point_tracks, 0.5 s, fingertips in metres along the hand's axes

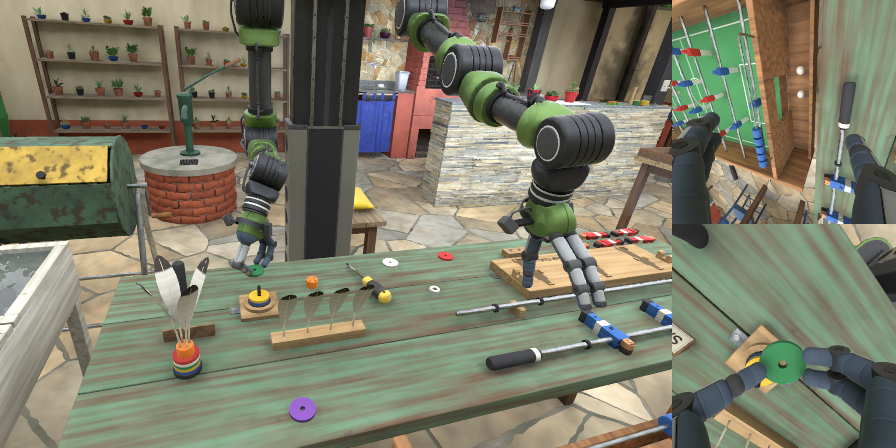R -192 110 915, -6 90 42, 39 -37 84, 32, tips 0 -25 129, 12 25 131, -12 24 131. L 352 103 619, 14 99 5, -12 -3 99, 126, tips 0 75 145, 12 -74 147, -12 -74 147. Base. Camera 571, 6 -90 -42
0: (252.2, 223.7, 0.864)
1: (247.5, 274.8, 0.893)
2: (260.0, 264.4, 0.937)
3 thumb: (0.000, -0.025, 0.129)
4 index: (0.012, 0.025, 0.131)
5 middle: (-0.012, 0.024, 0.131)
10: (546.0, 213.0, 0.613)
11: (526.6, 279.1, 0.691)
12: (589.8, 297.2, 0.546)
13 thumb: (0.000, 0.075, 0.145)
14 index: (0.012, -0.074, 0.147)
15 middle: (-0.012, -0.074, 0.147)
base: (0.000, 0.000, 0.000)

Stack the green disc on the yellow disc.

0: (256.1, 233.5, 0.825)
1: (253.1, 284.9, 0.860)
2: (262.3, 276.6, 0.892)
3 thumb: (0.000, -0.018, 0.127)
4 index: (0.012, 0.020, 0.129)
5 middle: (-0.012, 0.019, 0.129)
10: (546.3, 213.3, 0.612)
11: (526.8, 279.4, 0.691)
12: (590.0, 297.6, 0.546)
